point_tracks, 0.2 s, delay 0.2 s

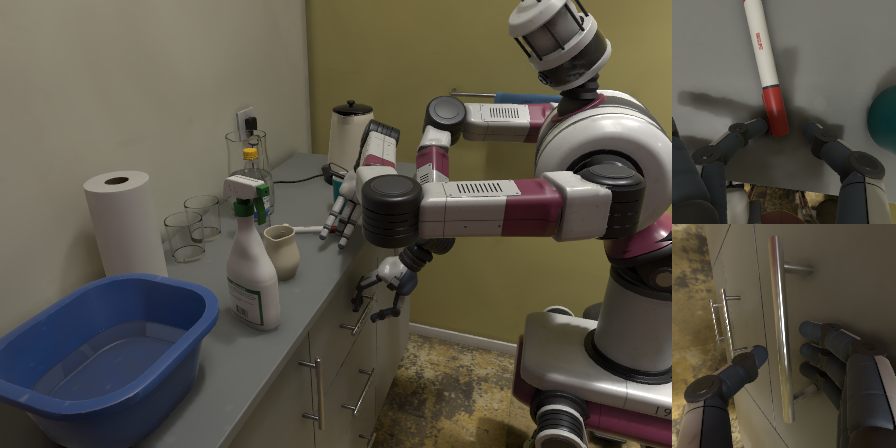R 74 197 1155, -60 74 31, -77 -63 3, 30, tips 0 -25 145, 23 23 146, 0 23 146, -23 22 146. L 17 2 1199, -34 80 50, 28 -42 86, 33, tips 0 26 145, 23 -103 129, 0 -24 147, -23 -103 129. Camera 758, -2 -90 -43
0: (399.7, 271.3, 1.118)
1: (375.2, 315.1, 1.154)
2: (358.4, 301.2, 1.156)
3: (0.000, -0.025, 0.145)
4: (0.023, 0.023, 0.146)
5: (0.000, 0.023, 0.146)
6: (-0.023, 0.022, 0.146)
10: (360.0, 182.0, 1.140)
11: (344.8, 219.4, 1.222)
12: (338.9, 228.7, 1.176)
13: (0.000, 0.026, 0.145)
14: (0.023, -0.103, 0.129)
15: (0.000, -0.024, 0.147)
16: (-0.023, -0.103, 0.129)

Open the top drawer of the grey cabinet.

0: (399.3, 271.3, 1.118)
1: (374.8, 315.0, 1.154)
2: (358.0, 301.2, 1.156)
3: (0.000, -0.025, 0.144)
6: (-0.023, 0.023, 0.146)
10: (354.9, 175.2, 1.133)
11: (339.8, 213.3, 1.215)
12: (333.9, 222.5, 1.169)
14: (0.023, -0.103, 0.130)
16: (-0.023, -0.103, 0.130)
